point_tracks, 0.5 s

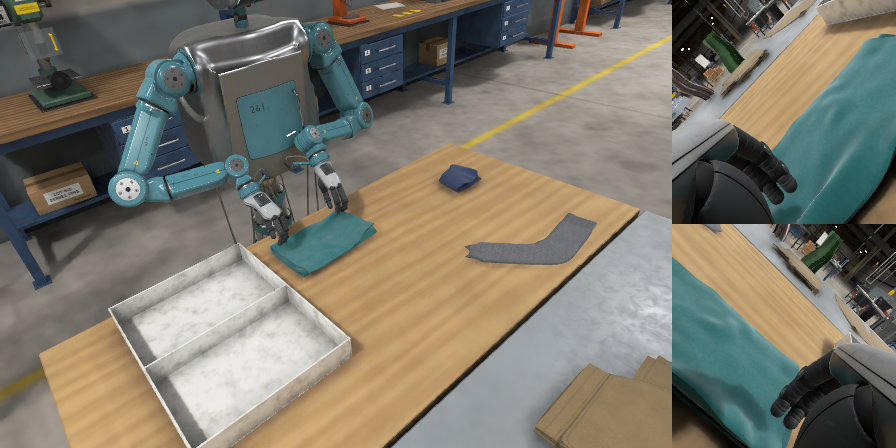R -165 37 1282, 18 86 47, 63 27 -73, 33, tips 15 23 125, 21 71 125, 4 71 126. L -5 -52 1385, 17 87 47, -55 -31 78, 34, tips 15 -22 124, 21 -71 125, 4 -72 125. Base. Camera 1594, -8 -82 -57
0: (266.3, 198.4, 1.226)
1: (272.0, 233.2, 1.302)
2: (282.0, 238.6, 1.263)
3: (0.015, 0.023, 0.125)
4: (0.021, 0.071, 0.125)
5: (0.004, 0.071, 0.126)
10: (326.4, 170.1, 1.329)
11: (328.7, 203.7, 1.406)
12: (338.5, 208.6, 1.364)
13: (0.015, -0.022, 0.124)
14: (0.021, -0.071, 0.125)
15: (0.004, -0.072, 0.125)
base: (0.000, 0.000, 0.000)

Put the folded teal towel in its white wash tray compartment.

0: (276.7, 192.9, 1.137)
1: (276.1, 225.3, 1.229)
2: (290.0, 235.7, 1.189)
3: (0.015, 0.018, 0.125)
4: (0.021, 0.075, 0.125)
5: (0.004, 0.076, 0.126)
10: (345.5, 160.2, 1.251)
11: (340.0, 191.6, 1.346)
12: (354.6, 201.1, 1.301)
13: (0.015, -0.016, 0.124)
14: (0.021, -0.078, 0.125)
15: (0.004, -0.077, 0.125)
